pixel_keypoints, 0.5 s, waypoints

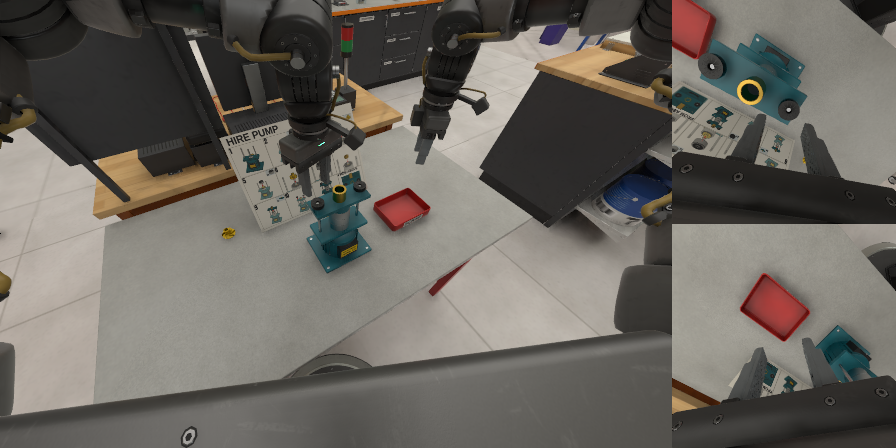R 217 -183 577, 0 61 79, -15 79 -60, 44. L -42 -86 479, 0 61 80, -67 59 -45, 44. Base. Head -6 53. Camera 607, 0 -61 -79

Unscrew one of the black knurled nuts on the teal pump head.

R599322501581382500583404500 L476397578468470577494458549 B500500500 E495499
